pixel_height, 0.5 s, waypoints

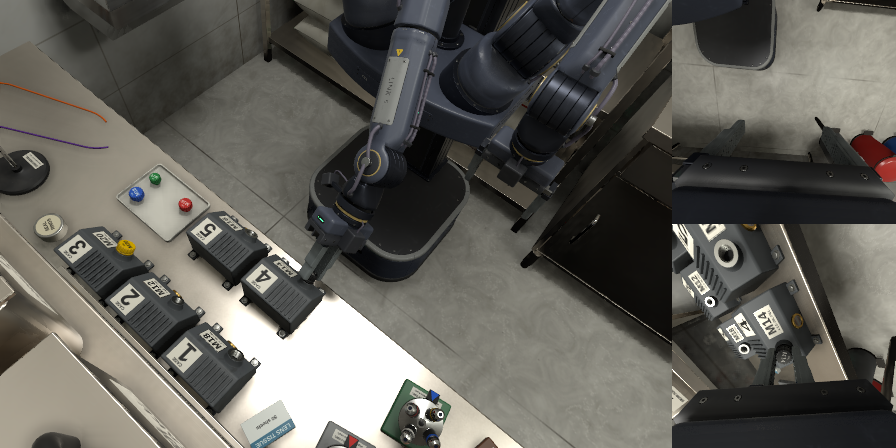R 22 764 330, -45 70 -55, 72 65 25, 23. L 350 676 459, 0 100 0, 77 0 -64, 110. Camera 840, 7 87 49, 100 -8 0

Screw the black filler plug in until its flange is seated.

R311271076438597424477 L498191164500500500500
